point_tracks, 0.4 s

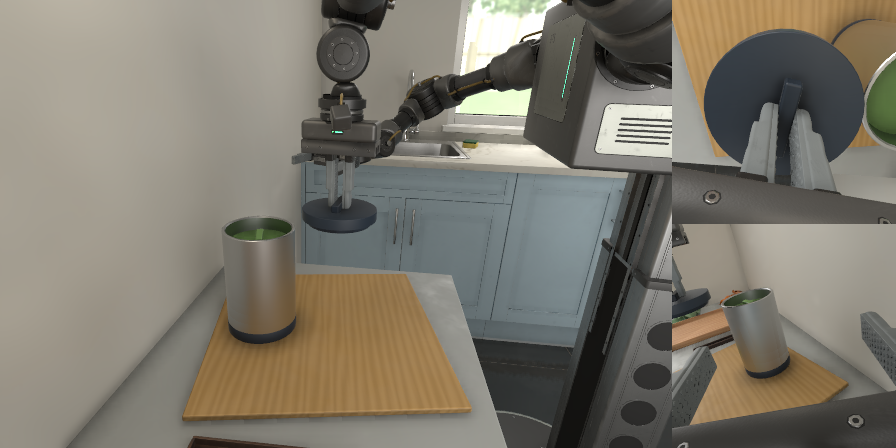R -45 -145 954, -49 29 -82, -87 -20 45, 110. L 6 -39 632, -2 94 34, -97 -11 23, 11. Camera 432, 3 -94 -34
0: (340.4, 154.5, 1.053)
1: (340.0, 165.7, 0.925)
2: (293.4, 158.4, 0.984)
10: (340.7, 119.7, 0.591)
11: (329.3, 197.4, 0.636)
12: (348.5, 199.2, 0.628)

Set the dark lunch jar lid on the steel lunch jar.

0: (340.3, 154.5, 1.053)
1: (339.9, 165.7, 0.926)
2: (293.3, 158.4, 0.984)
10: (287.7, 118.7, 0.588)
11: (283.4, 198.5, 0.624)
12: (294.7, 196.6, 0.635)
